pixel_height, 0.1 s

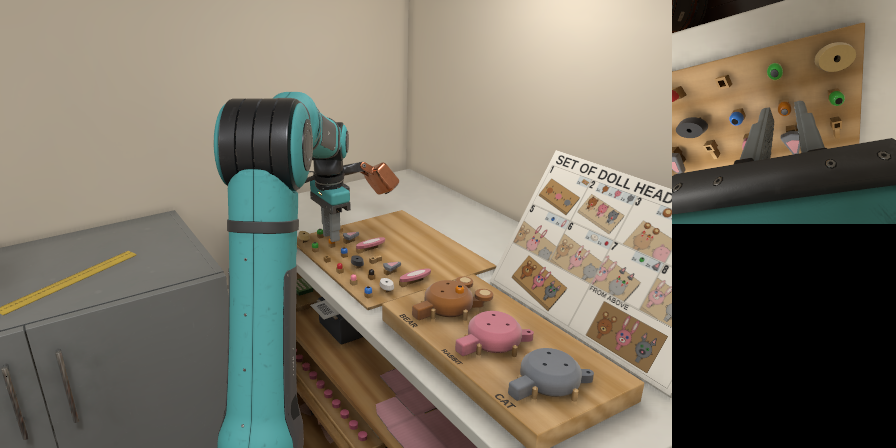R -32 624 1321, 0 100 0, -48 0 88, 25. Base. Camera 666, -1 41 91, 100 3 0

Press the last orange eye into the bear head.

R330236034500500500500 B500500500
